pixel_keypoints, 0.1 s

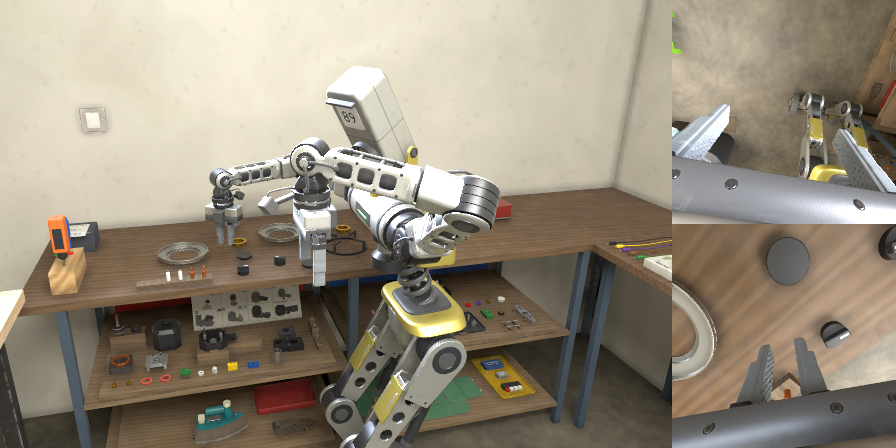R -359 55 1821, 0 94 35, 96 10 -25, 23. L -46 78 1052, -1 94 35, -26 -34 90, 110. Base. Camera 789, 1 -94 -35

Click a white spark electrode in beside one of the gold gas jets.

R373478479370530479383532482 L474470500 B500500500
